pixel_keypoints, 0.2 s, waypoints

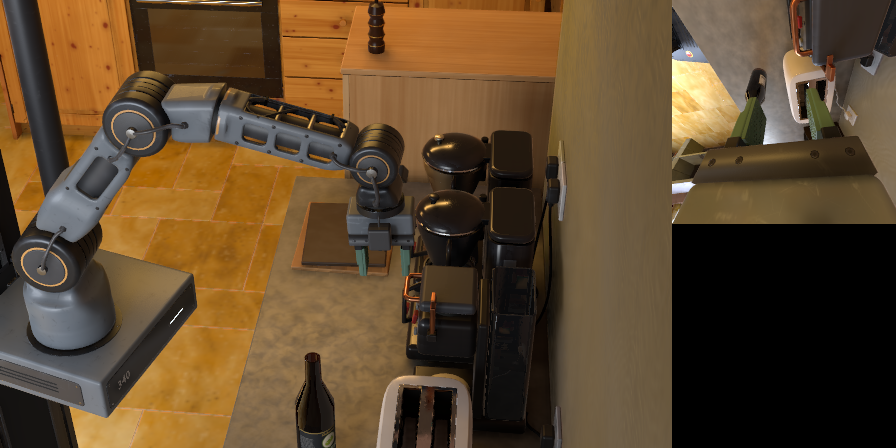R 73 57 1673, 8 81 58, 99 0 -14, 52. Camera 1377, -2 -81 -59

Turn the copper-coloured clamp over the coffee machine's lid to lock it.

R533450499501547501574549498
